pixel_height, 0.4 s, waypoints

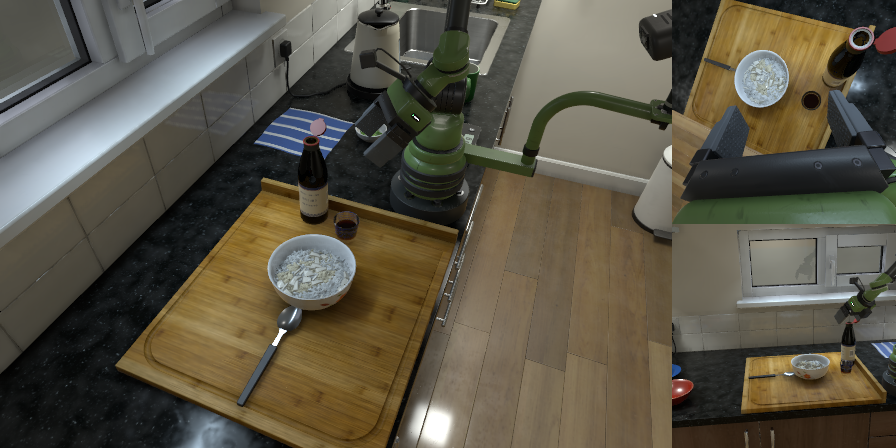R 59 474 716, -68 73 -13, -11 7 99, 91. Camera 756, 0 68 73, 100 0 0

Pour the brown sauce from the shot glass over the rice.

R365173216498523479496
